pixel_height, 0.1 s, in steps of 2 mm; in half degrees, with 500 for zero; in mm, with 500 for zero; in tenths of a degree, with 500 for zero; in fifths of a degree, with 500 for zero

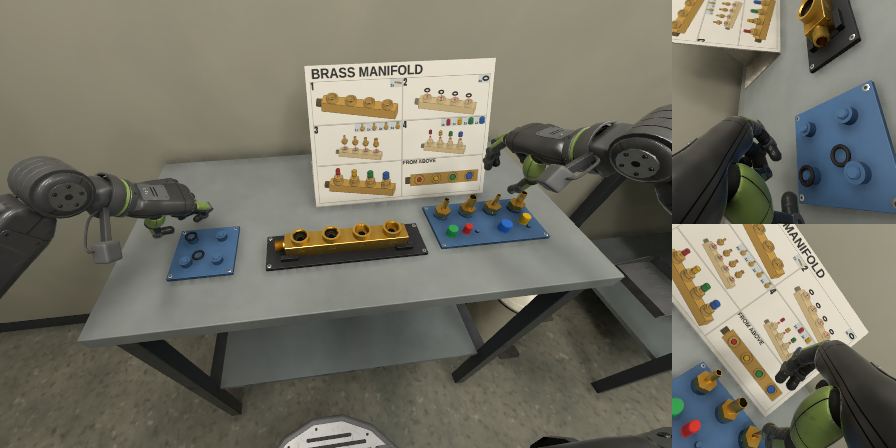R 313 320 419, 7 94 33, -39 -28 88, 44, tips 15 17 124, 24 76 125, 6 77 125, -10 41 66, -21 39 60. L -306 417 378, -20 94 28, -82 0 -58, 22, tips 17 -21 107, 17 -72 108, 6 -43 74, -10 -40 66, -21 -39 59. Base. Head -7 47. Camera 1346, 0 74 68, 100 0 0

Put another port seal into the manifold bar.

R502174513500500500501t500500500i500500500m500500500r500499500l501500500 L185226463500500500501t500500500i500500500m500500500r500500500l500500500 B500500500 E500500
